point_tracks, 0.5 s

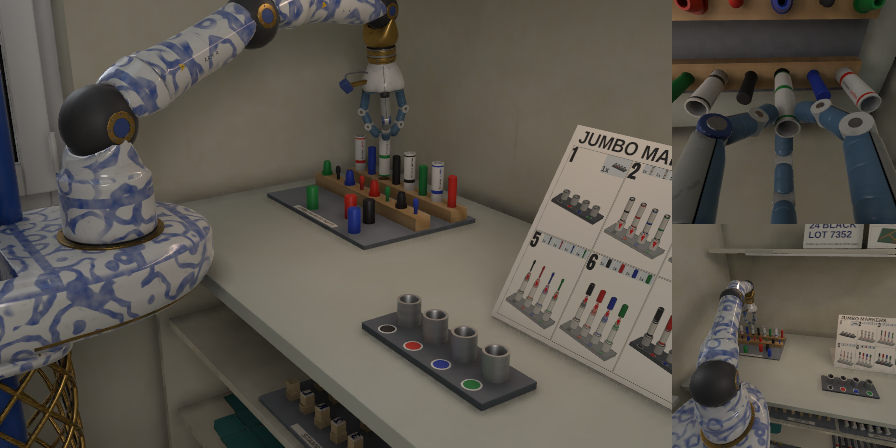R 103 -195 1666, 7 91 42, -3 -41 91, 20, tips 0 -15 147, 17 10 147, -17 10 147. Base. Camera 522, -1 -94 -34
0: (381.5, 74.1, 1.616)
1: (384.9, 133.3, 1.648)
2: (383.3, 127.4, 1.684)
3: (0.000, -0.015, 0.147)
4: (0.017, 0.010, 0.147)
5: (-0.017, 0.010, 0.147)
base: (0.000, 0.000, 0.000)

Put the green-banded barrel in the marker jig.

0: (388.3, 39.3, 1.528)
1: (391.3, 101.4, 1.567)
2: (390.2, 98.3, 1.588)
3: (0.000, -0.005, 0.142)
4: (0.004, 0.002, 0.140)
5: (-0.004, 0.002, 0.140)
